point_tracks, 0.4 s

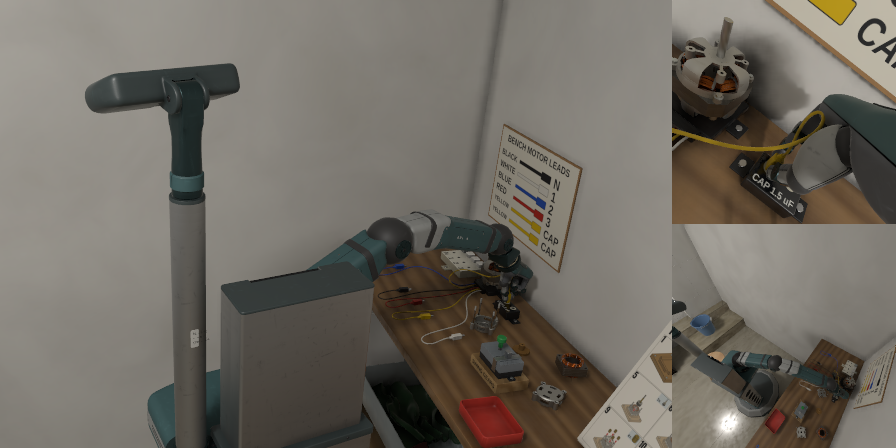R 453 189 1879, -15 82 55, 92 -8 38, 0, tips 13 36 124, 17 56 125, 7 45 63. Base. Camera 943, 7 -91 -40
0: (521.3, 258.5, 1.814)
1: (504.8, 295.4, 1.876)
2: (511.1, 294.5, 1.883)
3: (0.013, 0.036, 0.124)
4: (0.017, 0.056, 0.125)
5: (0.007, 0.045, 0.063)
base: (0.000, 0.000, 0.000)

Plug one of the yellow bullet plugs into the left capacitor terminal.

0: (520.3, 264.9, 1.822)
1: (503.6, 301.6, 1.883)
2: (509.9, 300.7, 1.890)
3: (0.019, 0.066, 0.110)
4: (0.022, 0.027, 0.110)
